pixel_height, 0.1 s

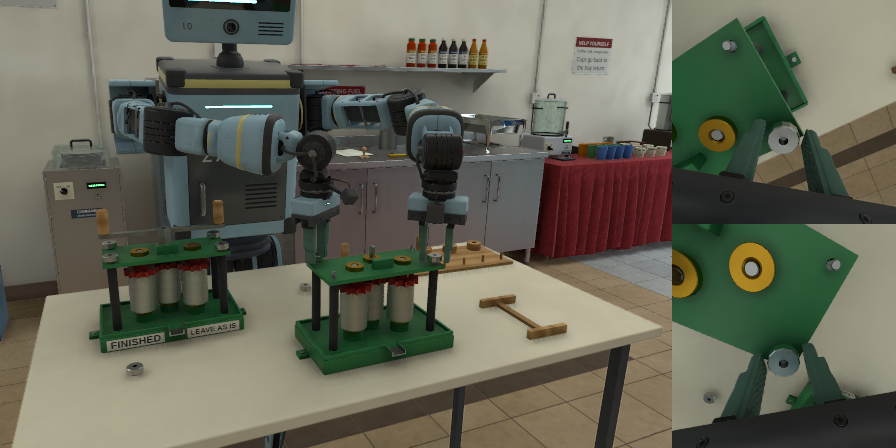R -35 346 1019, 0 100 1, -47 1 -88, 37. L 204 346 1024, 0 100 1, 95 0 -31, 37. Base. Camera 540, 0 27 96, 100 -1 0

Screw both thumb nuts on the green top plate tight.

R315253195500448500500 L434254195500448500500 B500500500
